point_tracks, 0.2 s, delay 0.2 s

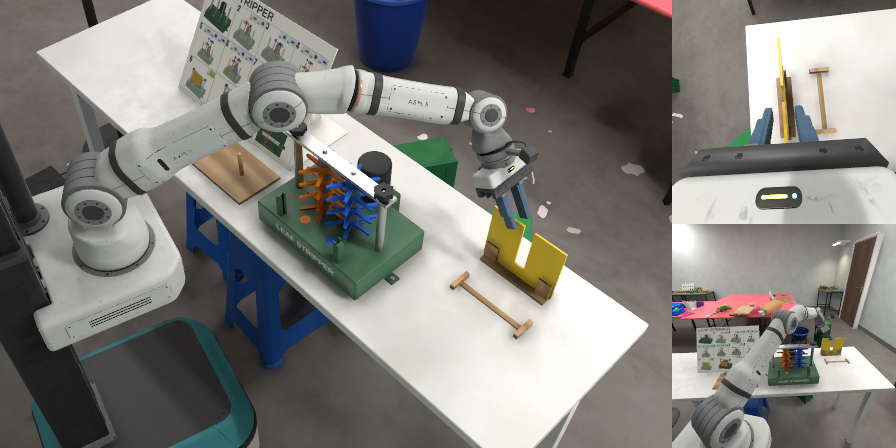R 347 -13 1474, 36 85 37, -73 51 -45, 30. Base. Camera 1252, 1 -66 -75
0: (498.2, 161.1, 1.429)
1: (524.1, 209.9, 1.485)
2: (507.9, 223.1, 1.463)
base: (0.000, 0.000, 0.000)

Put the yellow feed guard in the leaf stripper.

0: (496.2, 169.5, 1.446)
1: (521.9, 217.5, 1.502)
2: (505.8, 230.6, 1.479)
